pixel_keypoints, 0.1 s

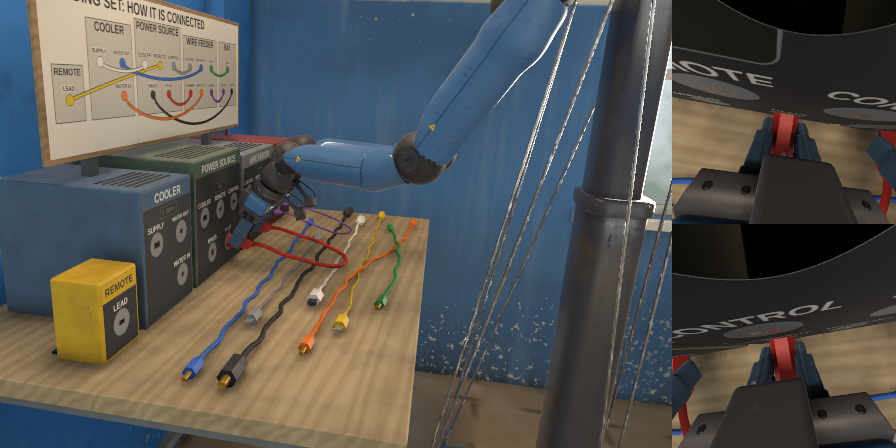R -197 -1 1371, -53 79 31, 19 -24 95, 29. L -223 34 1238, -53 79 31, 19 -25 95, 29. Base. Camera 427, 5 -96 -26

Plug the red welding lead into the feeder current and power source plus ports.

R445441499418503495426494503 L428458500407516504398526495
